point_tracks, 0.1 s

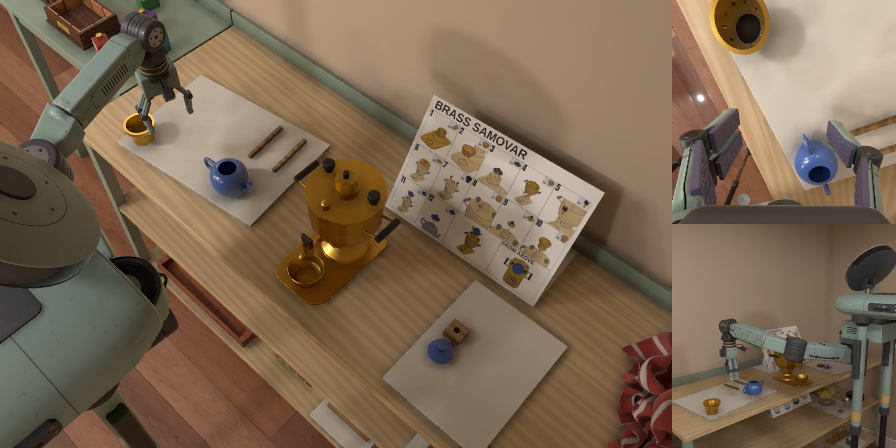R -399 -258 1607, 2 59 81, 87 -41 28, 92. Base. Camera 1311, -1 -58 -81
0: (156.4, 76.7, 1.510)
1: (146.0, 123.8, 1.591)
2: (189.7, 106.8, 1.622)
base: (0.000, 0.000, 0.000)

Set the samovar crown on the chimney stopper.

0: (142.8, 76.7, 1.545)
1: (132.4, 123.3, 1.625)
2: (176.7, 104.9, 1.660)
